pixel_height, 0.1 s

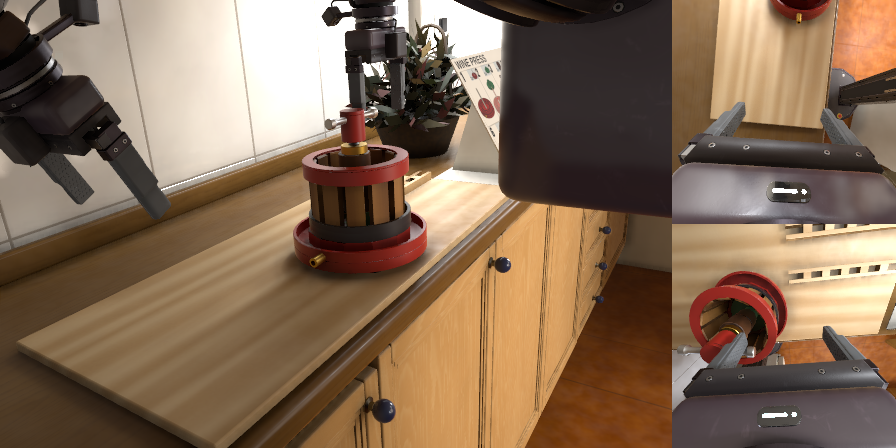R 60 137 896, 0 100 0, 57 0 82, 110. L -224 142 505, 25 89 37, 83 0 -55, 110. Base. Camera 360, -3 35 94, 100 7 0

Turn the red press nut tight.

R395108223500500500500 L114195218500500500500 B500500500
